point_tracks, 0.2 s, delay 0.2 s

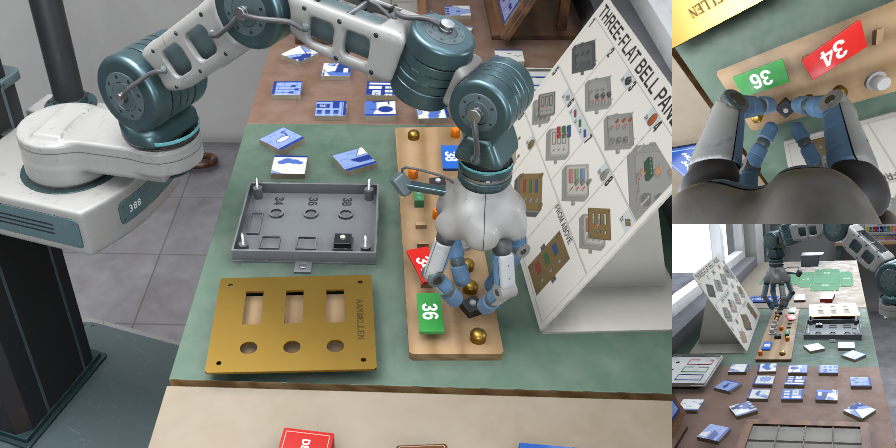R 170 78 1021, 3 80 59, 91 -27 32, 34, tips 0 -26 157, 27 0 157, 0 27 158, -26 0 158. Base. Camera 725, -3 -80 -59
0: (480.6, 207.3, 0.950)
1: (454.1, 293.2, 1.012)
2: (491.7, 280.3, 1.030)
3: (0.000, -0.026, 0.157)
4: (0.027, 0.000, 0.157)
5: (0.000, 0.027, 0.158)
6: (-0.026, 0.000, 0.158)
base: (0.000, 0.000, 0.000)

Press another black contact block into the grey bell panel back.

0: (480.4, 214.2, 0.958)
1: (454.1, 298.8, 1.021)
2: (491.5, 286.2, 1.038)
3: (0.000, -0.027, 0.157)
4: (0.027, 0.000, 0.158)
